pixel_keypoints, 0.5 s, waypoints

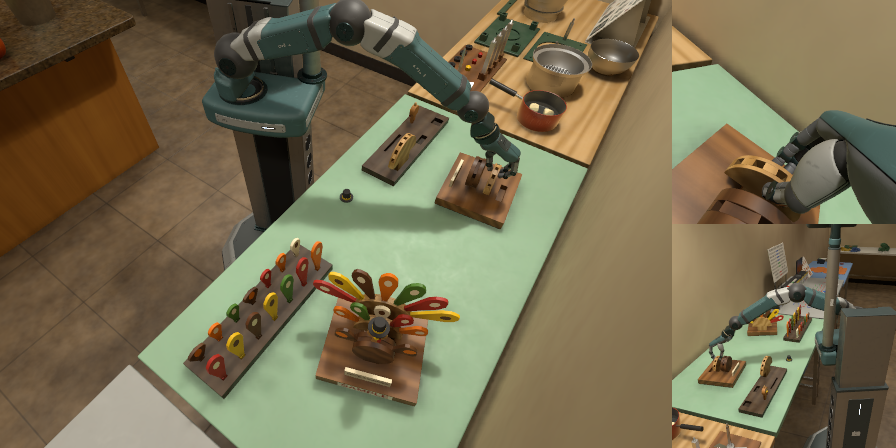R 458 -154 1141, 7 49 87, 87 39 -29, 16, tips 15 29 125, 21 60 126, 4 61 126. Base. Camera 920, 1 -60 -80

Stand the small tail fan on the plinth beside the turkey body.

R672376501651413502667423499t500494500i500508500m500507500 B500500500
